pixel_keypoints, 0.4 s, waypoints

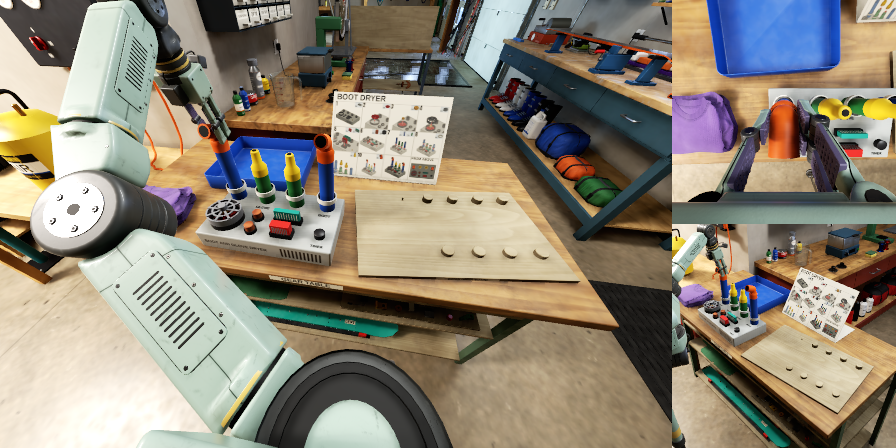R -308 -234 567, 5 48 88, 98 15 -14, 32. Base. Camera 518, 0 -70 -72

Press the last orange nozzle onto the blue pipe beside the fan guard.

R350296517363364518397369506
